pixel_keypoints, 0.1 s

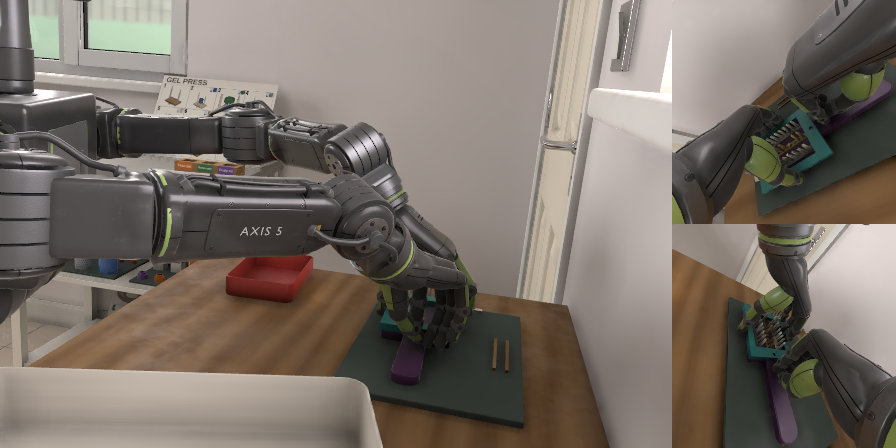R 98 130 777, 11 91 40, 70 -36 62, 0, tips 13 44 119, 23 49 125, 3 48 123, -12 51 122, -28 53 110. L 109 114 859, -7 97 24, -96 -13 23, 84, tips 16 0 125, 21 -98 125, 4 -98 125, -12 -98 121, -28 -93 108. Base. Camera 1137, 7 -97 -24

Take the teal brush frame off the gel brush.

R572559509570699505580689506t499497501i500502501m500504503r500500500l500501500 L592489497550615495617630499t503449492i499530500m501516500r501509501l500500500 B500500500
